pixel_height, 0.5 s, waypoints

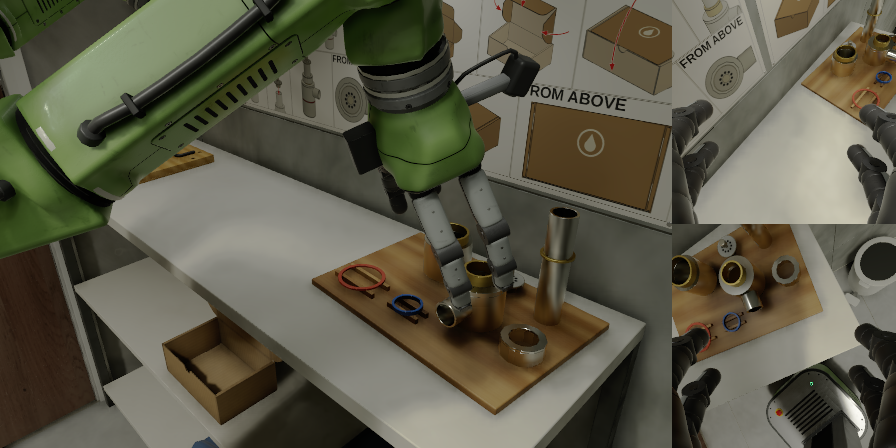R 87 220 415, 27 91 31, 29 23 -93, 110, tips 18 -65 148, 18 62 149, -18 62 149, -18 -62 149. L -145 144 851, 80 59 -5, -17 14 -98, 111, tips 18 65 148, 18 -62 149, -18 -62 149, -18 62 149. Base. Camera 426, -1 45 89, 100 3 0

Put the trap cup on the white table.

R446213192494476495492t500506499i500498498m500498498r500502498 L249099222491500479488t500491500i500507500m500507500r500493500 B500500500
